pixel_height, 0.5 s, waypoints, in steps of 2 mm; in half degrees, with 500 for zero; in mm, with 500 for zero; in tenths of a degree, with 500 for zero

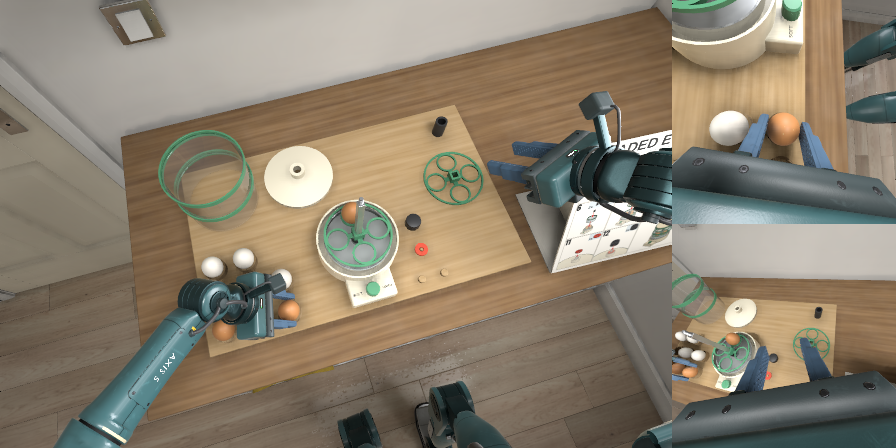R 256 524 308, -44 69 57, 79 0 61, 44. L -109 772 116, 50 87 5, 10 0 -99, 43. Base. Camera 1682, -2 93 36, 100 2 0

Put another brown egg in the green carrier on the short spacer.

R508157579 L286307465500500500495
